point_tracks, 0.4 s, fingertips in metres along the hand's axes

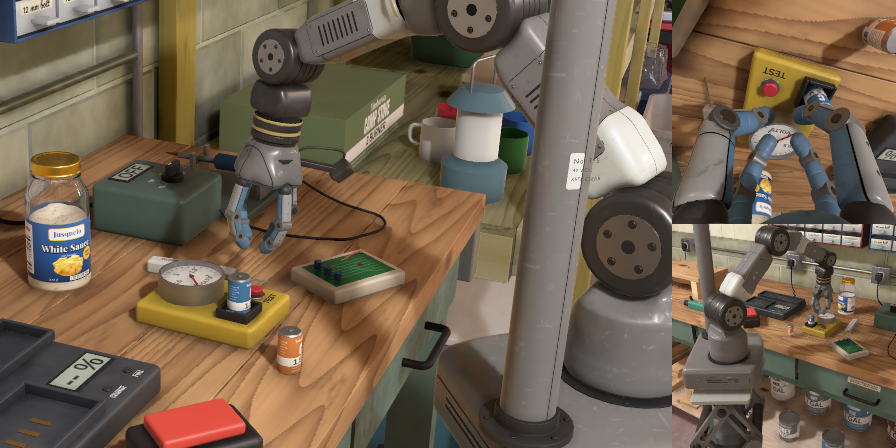R -98 17 1377, -19 93 32, -74 7 -67, 24, tips 0 -20 123, 19 0 123, 0 17 124, -19 0 123. Camera 640, 6 -93 -37
0: (272.4, 143.8, 1.339)
1: (269.3, 235.2, 1.392)
2: (241.2, 238.1, 1.363)
3 thumb: (0.000, -0.020, 0.123)
4 index: (0.019, 0.000, 0.123)
5 middle: (0.000, 0.017, 0.124)
6 ring: (-0.019, 0.000, 0.123)

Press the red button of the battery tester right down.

0: (272.0, 178.0, 1.366)
1: (265.0, 267.5, 1.412)
2: (247.4, 269.8, 1.394)
3 thumb: (0.000, -0.011, 0.124)
4 index: (0.012, 0.000, 0.123)
5 middle: (0.000, 0.008, 0.124)
6 ring: (-0.010, 0.000, 0.123)
